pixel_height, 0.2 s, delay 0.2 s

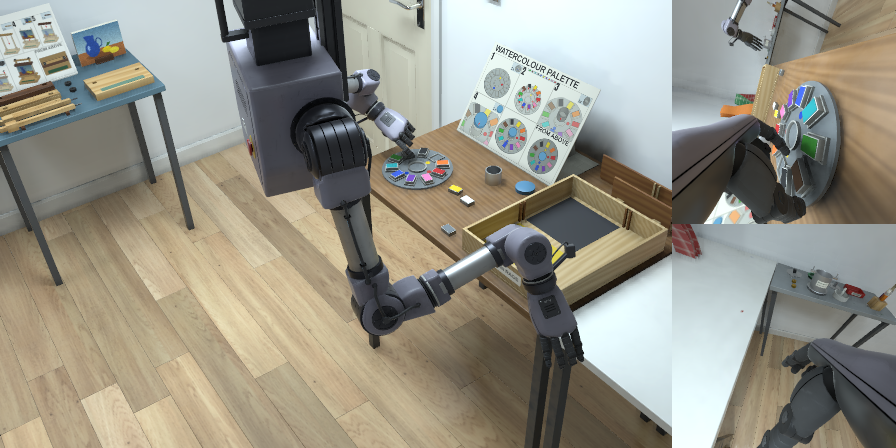R 371 1178 1103, 18 94 29, 25 24 -94, 96, tips 15 -12 123, 26 105 124, 5 106 125, -16 106 122, -40 102 103. L 119 1268 2002, 57 81 15, -40 12 91, 37, tips 15 -9 125, 23 -80 126, 5 -44 70, -11 -41 62, -27 -38 56. Base. Camera 1307, -5 61 79, 100 8 0

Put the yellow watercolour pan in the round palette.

R561334129t500500500i500500500m500500500r500500500l500500500 L418149060500485501496t500496500i500500501m500500504r500501504l500501502
